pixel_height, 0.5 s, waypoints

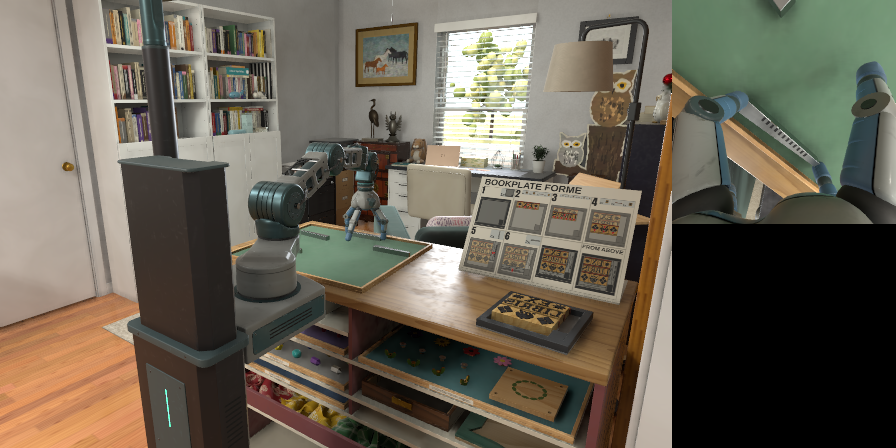R 104 473 1640, 0 100 0, -82 1 57, 128, tips 0 -73 158, 116 0 145, 0 74 157, -117 0 144. Base. Camera 500, 0 26 97, 100 1 0

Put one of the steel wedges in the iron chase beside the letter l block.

R366221069500503500485t500505501i487500508m500491501r512500508 B500500500
